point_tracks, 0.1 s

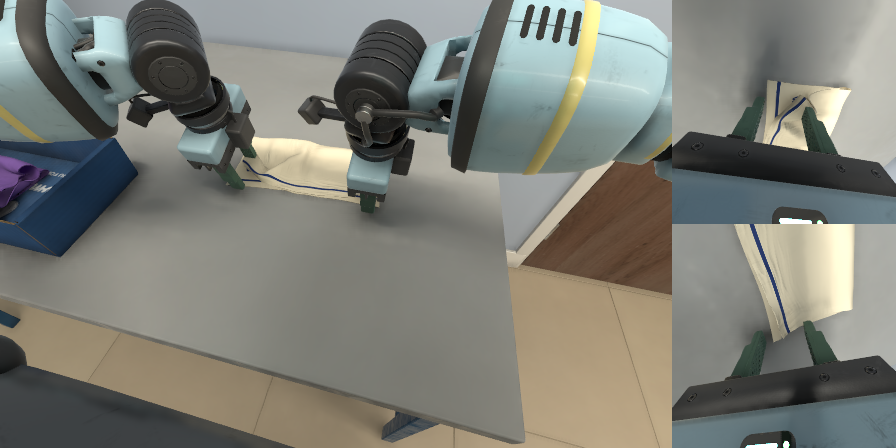R 55 -54 472, 7 37 93, 23 -91 35, 50. L -152 -93 503, 8 38 92, 22 -91 36, 50. Base. Head 14 52. Camera 369, 0 -62 -79
0: (375.1, 139.1, 0.361)
1: (366.3, 208.4, 0.460)
2: (375.2, 168.5, 0.484)
10: (207.9, 113.8, 0.393)
11: (248.4, 148.1, 0.516)
12: (234.3, 184.4, 0.491)
base: (0.000, 0.000, 0.000)
head: (0.245, 0.907)

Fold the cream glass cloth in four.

0: (375.8, 133.8, 0.354)
1: (366.5, 207.0, 0.452)
2: (376.2, 163.5, 0.478)
10: (205.1, 109.3, 0.386)
11: (247.3, 143.8, 0.510)
12: (231.8, 183.2, 0.484)
